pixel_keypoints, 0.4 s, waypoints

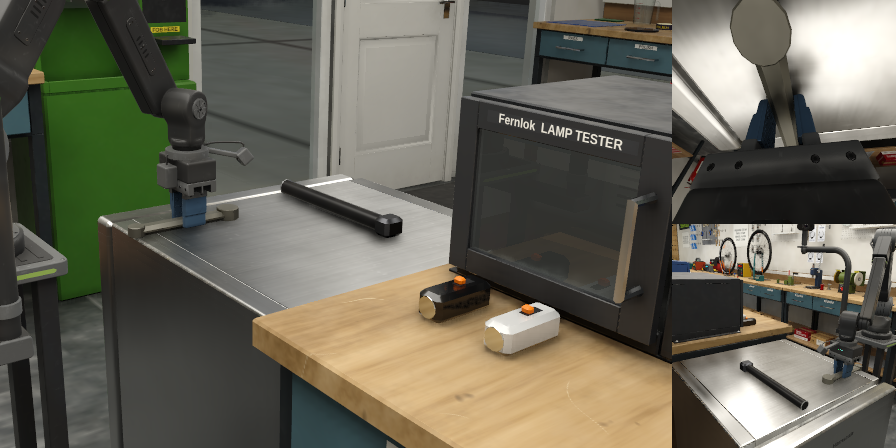R -245 -13 1427, -3 95 31, 63 26 -74, 26. Camera 457, 3 -95 -31

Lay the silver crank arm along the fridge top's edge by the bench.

R351379499350482492356486506
